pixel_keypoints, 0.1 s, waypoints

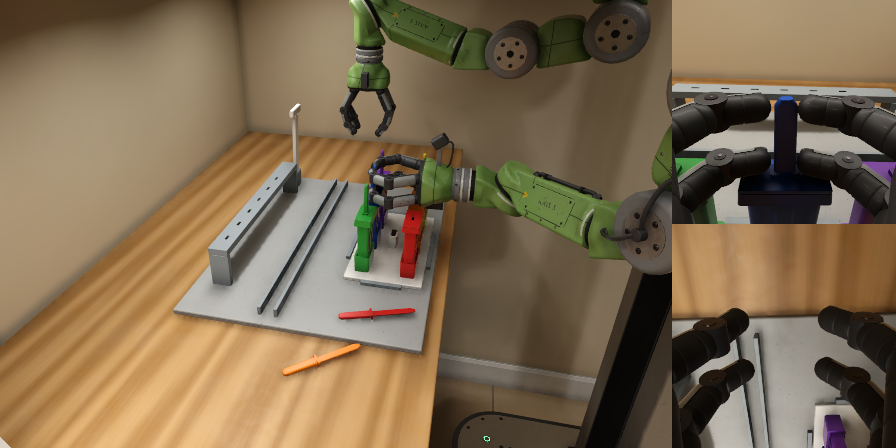R 73 -224 1235, 1 87 49, 97 12 -22, 41, tips 19 -28 147, 18 29 147, -18 28 146, -18 -29 146. L 59 -82 959, -97 -9 23, 24 -48 84, 14, tips 18 15 131, 18 -15 131, -18 -15 131, -18 16 130. Base. Camera 549, 0 -87 -49

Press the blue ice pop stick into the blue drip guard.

R532276502520353500542356501t500499499i500500500m500500500r500500500 L599438500532426497530434504t500497500i500505500m500505500r500495500 B500500500
